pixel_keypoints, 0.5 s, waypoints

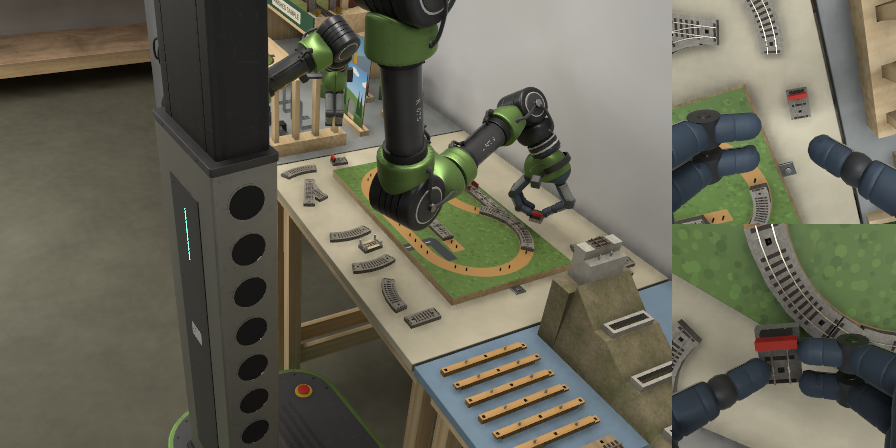R 423 -20 1421, -2 84 55, -89 -26 36, 16, tips 0 -17 129, 12 16 131, -12 16 131. L -8 -246 1609, -4 83 55, -5 -56 83, 28, tips 0 23 130, 12 -22 131, -12 -22 131. Base. Camera 1663, 4 -83 -55

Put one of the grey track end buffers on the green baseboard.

R651423471647498479638500467t500507497i500495498m500494498 L498274500495338502496353498t500500500i500500500m500500500 B500500500
